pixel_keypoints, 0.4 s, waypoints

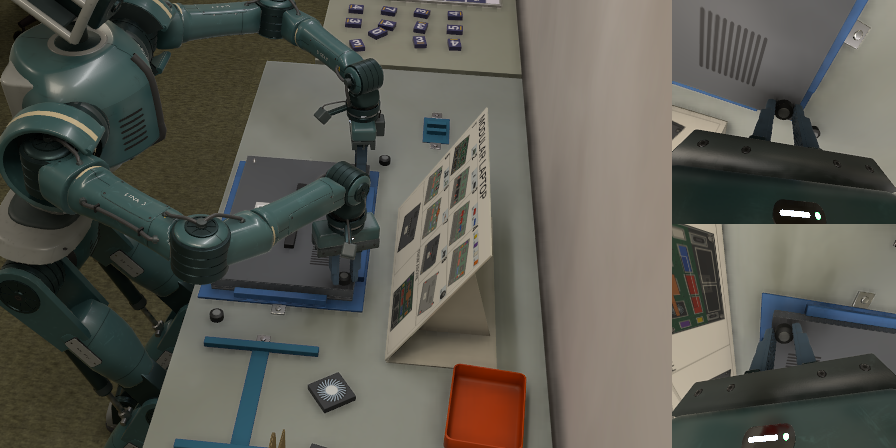R 15 92 1719, -2 77 64, -96 16 -22, 24. L 51 -126 1982, -2 77 64, -5 -64 77, 24. Base. Camera 1220, 2 -77 -64

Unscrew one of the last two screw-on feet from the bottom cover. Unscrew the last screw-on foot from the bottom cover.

R509498501511564506505584496 L526336500516404495532413505 B499500500
